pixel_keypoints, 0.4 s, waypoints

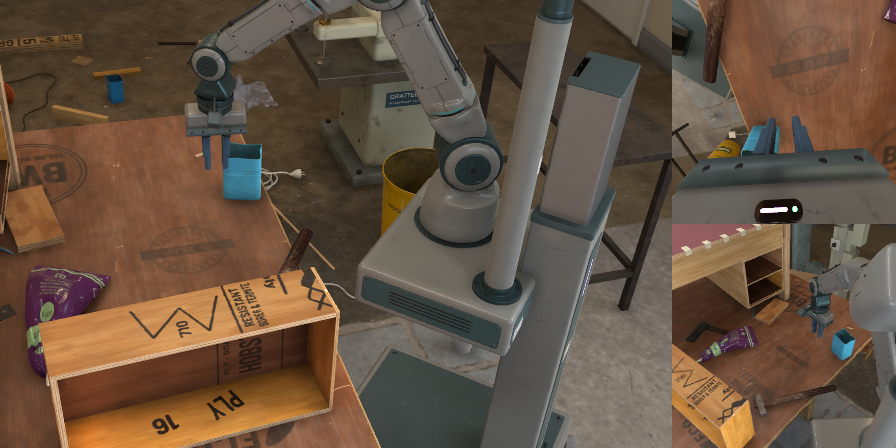R -232 -121 1794, -6 80 60, -98 7 -18, 22. Camera 1137, 6 -80 -59

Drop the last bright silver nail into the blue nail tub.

R347404445361488445339485449
